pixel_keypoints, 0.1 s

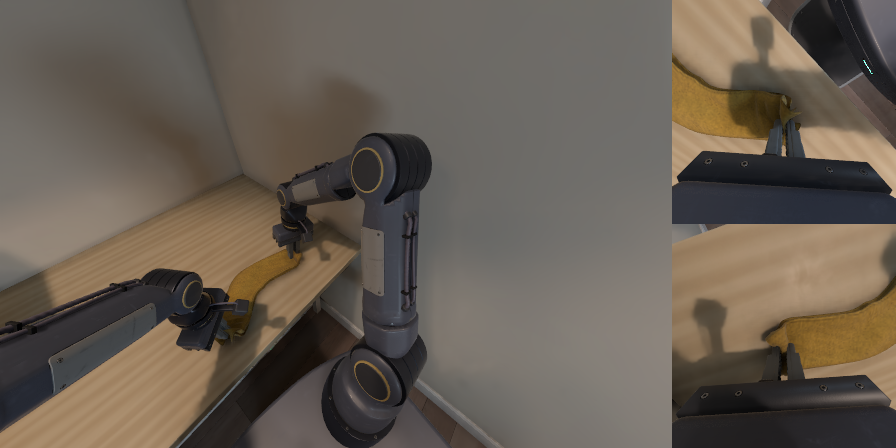R -138 93 717, -14 76 63, -80 29 -52, 7. L -266 254 529, 0 65 76, -4 76 -65, 5. Base. Head -40 45. Camera 723, 0 -71 -71

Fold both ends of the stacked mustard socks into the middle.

R460499508459541498454543504 L365594508385637501389627493
